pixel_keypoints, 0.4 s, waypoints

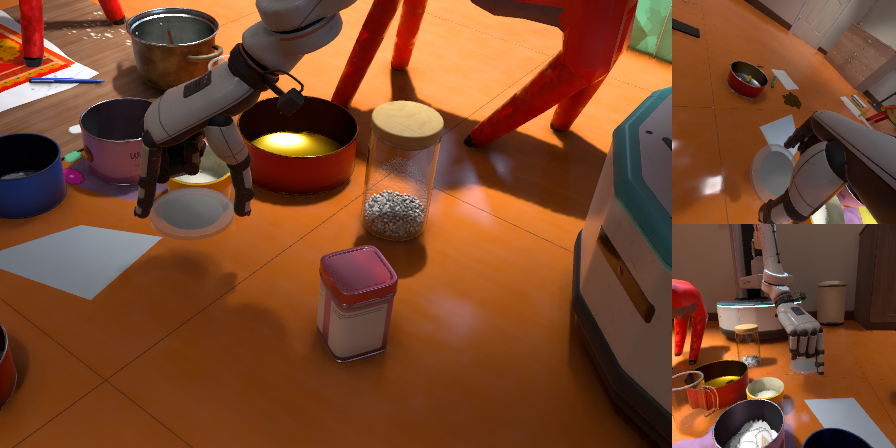R -190 -27 1019, -7 79 61, -99 1 -13, 75, tips 21 1 177, 21 130 181, 9 64 91, -14 60 81, -30 58 74. Camera 713, 7 -79 -61

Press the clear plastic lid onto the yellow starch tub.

R358291574393408565330402574t500500501i500505499m500499501r499500500l501500500
